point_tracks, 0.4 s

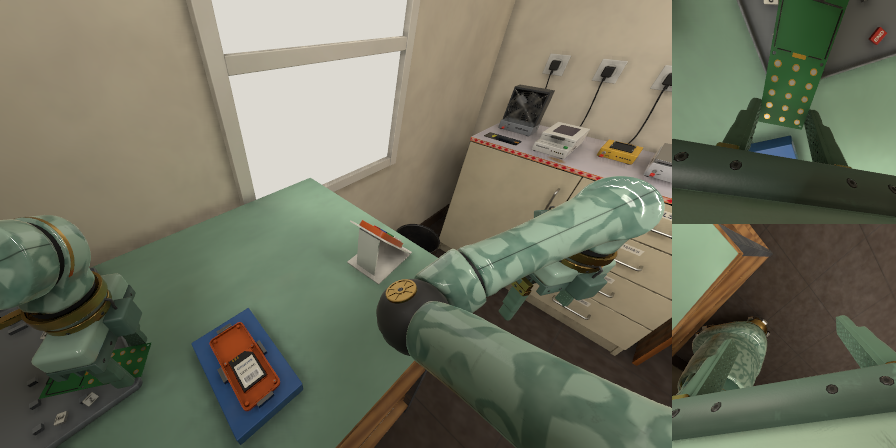R 354 142 479, 0 77 63, 97 -15 18, 110. L -297 193 391, -1 77 64, -23 -62 75, 50. Base. Camera 461, 0 -77 -63
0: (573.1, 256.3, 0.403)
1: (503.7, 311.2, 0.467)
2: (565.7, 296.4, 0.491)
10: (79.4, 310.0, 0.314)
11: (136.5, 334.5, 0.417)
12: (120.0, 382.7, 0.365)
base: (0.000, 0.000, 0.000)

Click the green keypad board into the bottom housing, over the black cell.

0: (573.3, 256.3, 0.403)
1: (503.8, 311.2, 0.467)
2: (565.8, 296.5, 0.490)
10: (174.9, 320.6, 0.305)
11: (222.8, 348.1, 0.401)
12: (189.4, 387.9, 0.360)
